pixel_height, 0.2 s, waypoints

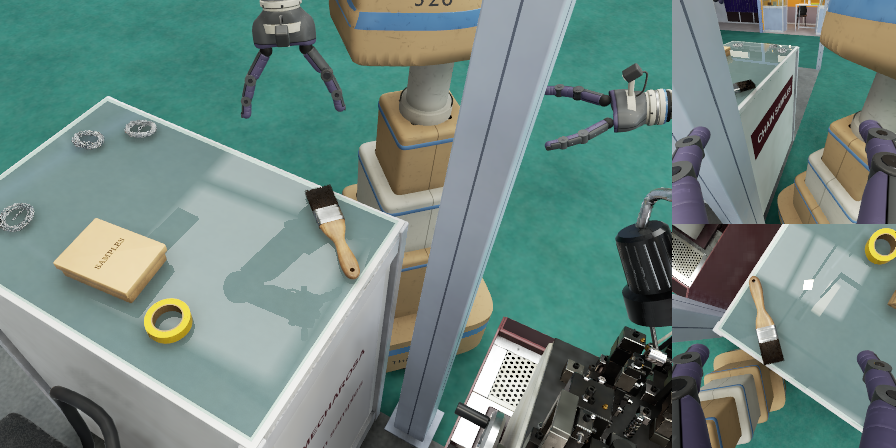R -66 568 728, 7 94 -32, -100 6 -4, 126, tips 0 -74 146, 0 74 147. L 388 658 815, -94 28 20, 19 -4 98, 126, tips 0 75 146, 0 -74 147. Camera 827, 0 76 65, 100 0 0

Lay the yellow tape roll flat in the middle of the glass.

R291105258 L551116169
